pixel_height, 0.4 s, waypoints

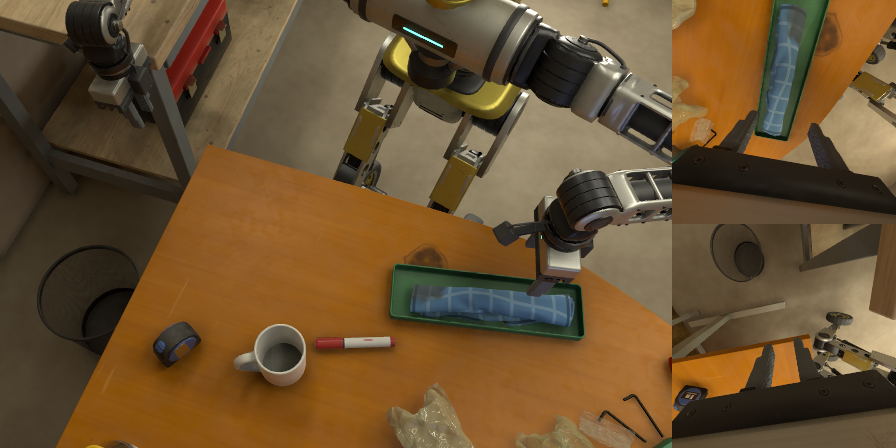R -324 874 659, 8 100 -2, 27 0 96, 28. L 326 853 364, 0 100 0, 12 0 99, 70. Base. Camera 1018, 2 89 45, 100 -2 0

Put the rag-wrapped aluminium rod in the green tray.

done
